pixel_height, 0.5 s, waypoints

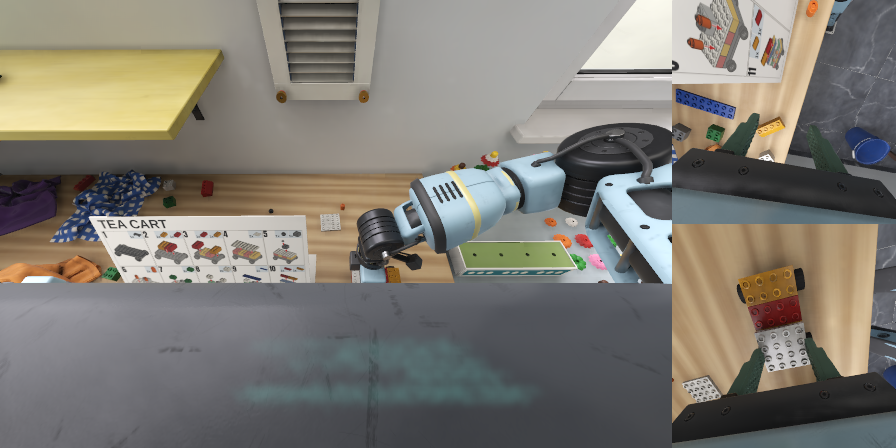R 74 549 198, -1 100 -1, 1 -1 -100, 57. L -518 497 81, 0 100 0, 0 0 -100, 67. Base. Head 0 57. Camera 622, 0 84 55, 100 0 0

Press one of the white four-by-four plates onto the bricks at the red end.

R364277061500500500485 L083322125 B500500500 E500499
